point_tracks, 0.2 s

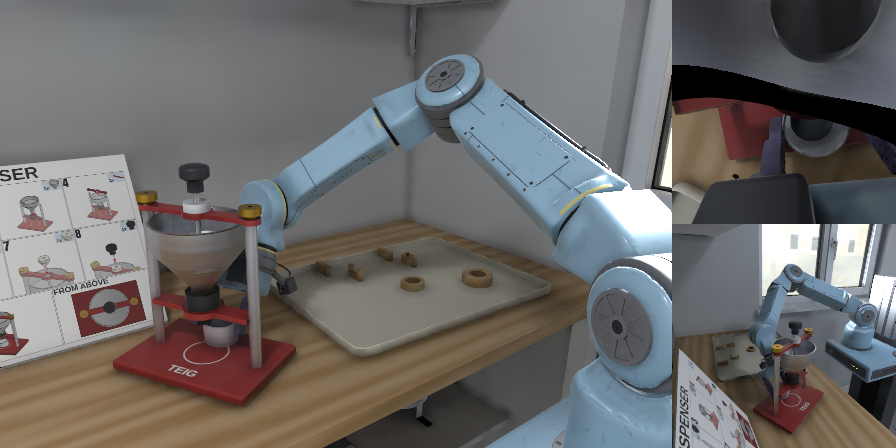R -148 152 828, -23 94 -25, -91 -12 39, 64. Base. Camera 441, 1 -95 -30
0: (257.5, 248.3, 0.857)
1: (260.3, 330.1, 0.811)
2: (213.0, 319.2, 0.844)
base: (0.000, 0.000, 0.000)

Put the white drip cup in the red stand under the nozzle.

0: (259.5, 248.7, 0.859)
1: (262.4, 330.3, 0.813)
2: (215.1, 319.3, 0.845)
